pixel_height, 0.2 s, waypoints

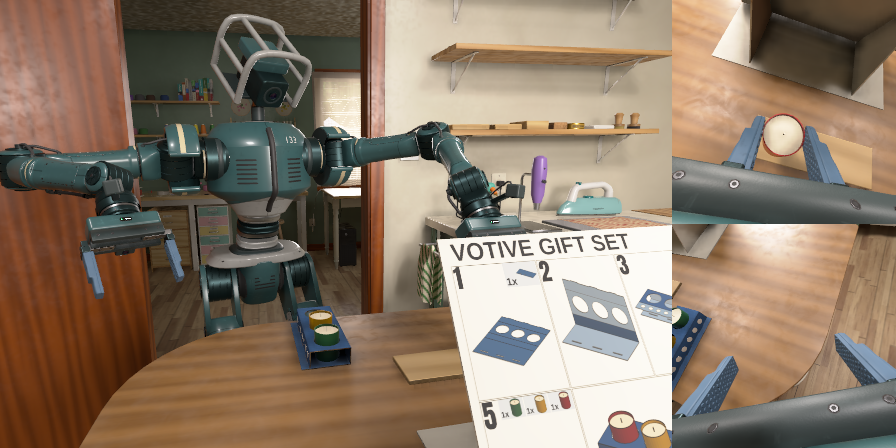R -319 205 627, 44 74 -51, -76 0 -65, 110. L 297 227 662, 18 74 -65, -96 -1 -28, 43. Base. Camera 362, 0 18 98, 100 1 0

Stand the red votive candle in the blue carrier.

R140280157 L511281135500500500495 B500500500
